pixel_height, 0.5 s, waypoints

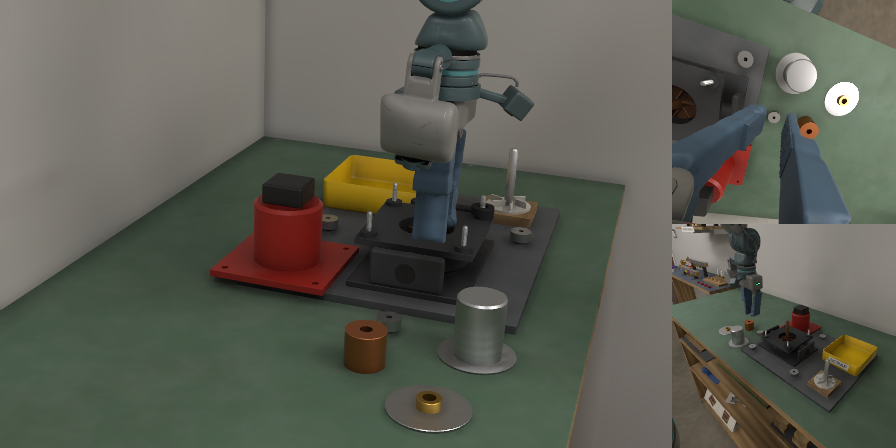R 109 364 944, -2 100 -7, -31 -7 -95, 24. Camera 488, 1 36 93, 100 -4 0

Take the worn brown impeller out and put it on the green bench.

R428154150507500498500
